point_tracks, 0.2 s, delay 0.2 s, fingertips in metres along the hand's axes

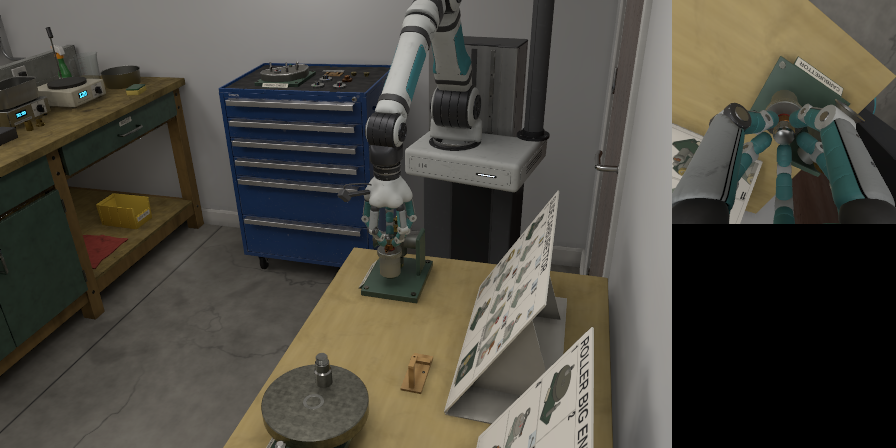R 121 27 1419, 7 89 46, 67 -38 64, 31, tips 0 -24 146, 22 -7 147, 14 19 147, -13 19 147, -22 -7 147. Base. Camera 831, -7 -88 -46
0: (386.8, 186.9, 1.364)
1: (381.6, 239.5, 1.403)
2: (395.2, 230.8, 1.435)
3 thumb: (0.000, -0.024, 0.146)
4 index: (0.022, -0.007, 0.147)
5 middle: (0.014, 0.019, 0.147)
6 ring: (-0.013, 0.019, 0.147)
7 little: (-0.022, -0.007, 0.147)
base: (0.000, 0.000, 0.000)

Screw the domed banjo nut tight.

0: (386.4, 186.8, 1.364)
1: (382.5, 238.7, 1.406)
2: (393.3, 231.4, 1.433)
3 thumb: (0.000, -0.019, 0.146)
4 index: (0.017, -0.005, 0.147)
5 middle: (0.011, 0.015, 0.147)
6 ring: (-0.010, 0.015, 0.147)
7 little: (-0.016, -0.005, 0.147)
